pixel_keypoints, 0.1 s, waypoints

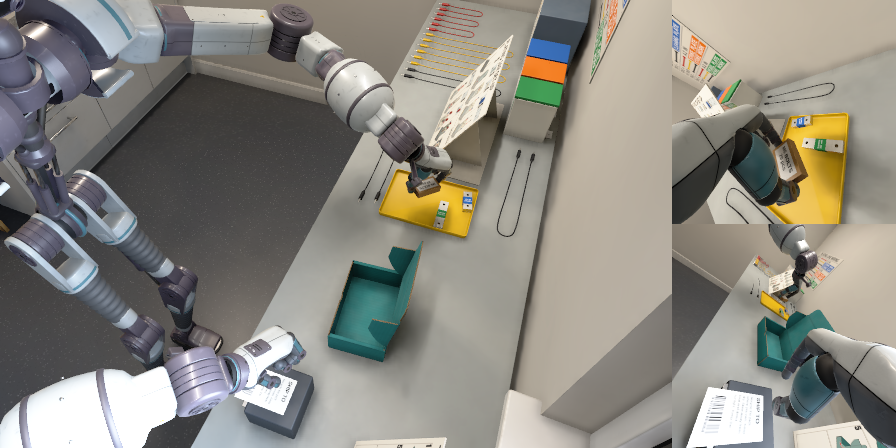R -103 290 957, 23 61 76, 66 -67 34, 19, tips 21 30 153, 23 86 155, 8 54 93. L 250 -114 1333, -8 45 89, -92 31 -24, 41, tips 22 -17 153, 21 -101 155, 9 -56 79. Base. Camera 1878, -1 -61 -79

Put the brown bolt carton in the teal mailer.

R427677500440728499456701501t500500500i500500500m500500500 L594406492576444496592440490t501476497i503525497m500500500 B500500500
